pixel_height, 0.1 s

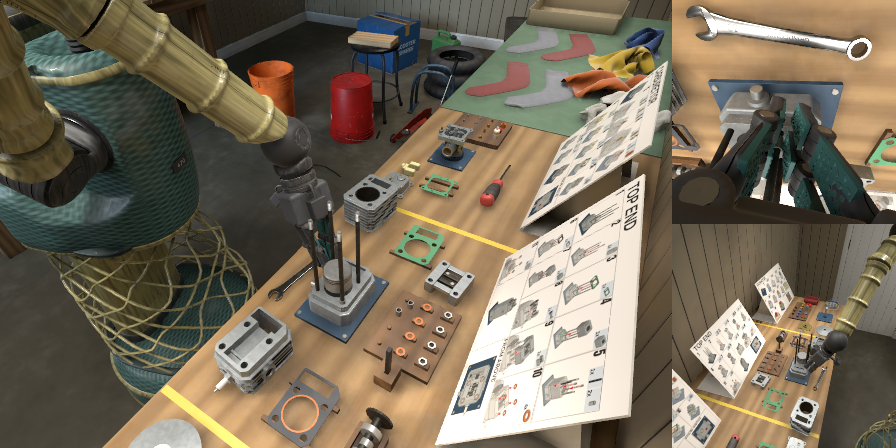R -45 580 562, 25 92 -30, 78 0 63, 10. Base. Camera 655, -3 66 75, 100 4 0

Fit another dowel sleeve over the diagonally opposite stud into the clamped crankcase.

R324256074500500500507 B500500500
